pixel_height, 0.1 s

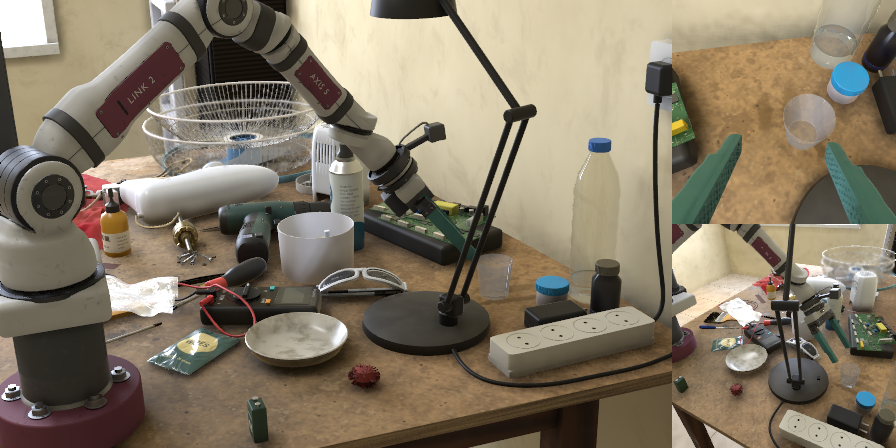R 165 501 1280, 64 77 10, 14 1 -99, 70. Camera 584, -1 34 94, 100 4 0

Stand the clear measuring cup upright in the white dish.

R457243081500503500500
